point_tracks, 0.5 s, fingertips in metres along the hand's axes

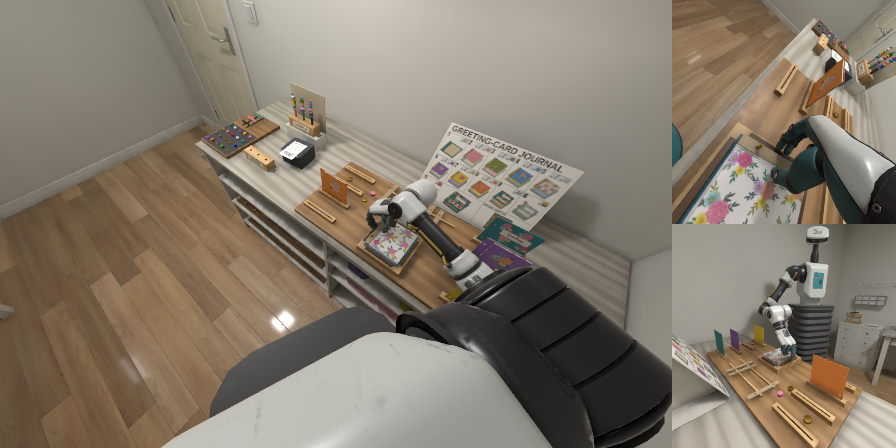R 151 11 786, 10 64 76, -75 -46 48, 27, tips 15 26 124, 24 68 126, 6 68 125, -10 41 64, -21 39 57. Base. Head -25 55. Camera 733, 0 -57 -82
0: (379.9, 201.7, 0.694)
1: (383.7, 229.2, 0.775)
2: (372.5, 223.0, 0.797)
3 thumb: (0.015, 0.026, 0.124)
4 index: (0.024, 0.068, 0.126)
5 middle: (0.006, 0.068, 0.125)
6 ring: (-0.010, 0.041, 0.064)
7 little: (-0.021, 0.039, 0.057)
base: (0.000, 0.000, 0.000)
head: (-0.438, 0.960)

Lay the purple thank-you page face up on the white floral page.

0: (378.0, 176.9, 0.645)
1: (374.4, 209.8, 0.728)
2: (364.3, 201.4, 0.748)
5 middle: (0.006, 0.067, 0.125)
6 ring: (-0.010, 0.040, 0.066)
7 little: (-0.022, 0.039, 0.060)
